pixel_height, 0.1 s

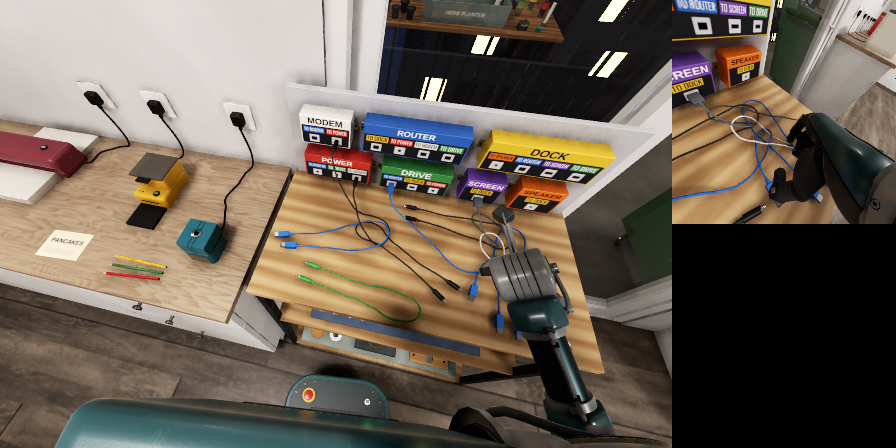R 367 572 246, -6 95 31, 99 2 14, 27, tips 16 18 106, 16 76 107, 7 44 74, -10 40 66, -22 39 59. Base. Head 6 57. Camera 664, 0 84 54, 100 0 0

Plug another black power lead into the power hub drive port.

R500268093500500500501t500500500i500500500m500500500r500500499l500500500 B503557525
